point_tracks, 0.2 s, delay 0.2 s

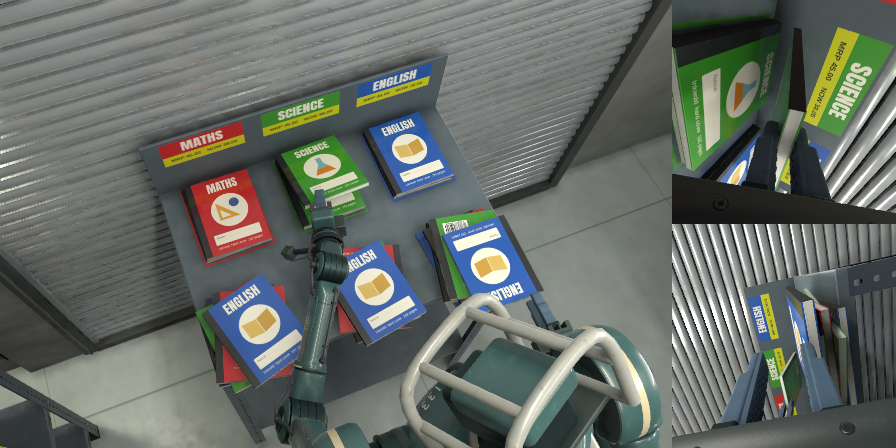R 422 165 1421, -31 -82 48, 3 50 87, 30. L -35 -57 1483, -11 -70 71, -11 -70 -71, 12. Base. Camera 2302, 2 -45 -90
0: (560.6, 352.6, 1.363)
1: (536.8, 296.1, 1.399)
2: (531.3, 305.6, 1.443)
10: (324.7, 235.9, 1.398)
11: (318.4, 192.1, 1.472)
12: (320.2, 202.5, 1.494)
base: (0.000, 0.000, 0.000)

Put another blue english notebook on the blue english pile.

0: (544.2, 347.5, 1.406)
1: (526.7, 293.0, 1.449)
2: (524.1, 296.3, 1.467)
10: (324.6, 236.1, 1.399)
11: (318.7, 193.9, 1.476)
12: (319.9, 200.5, 1.490)
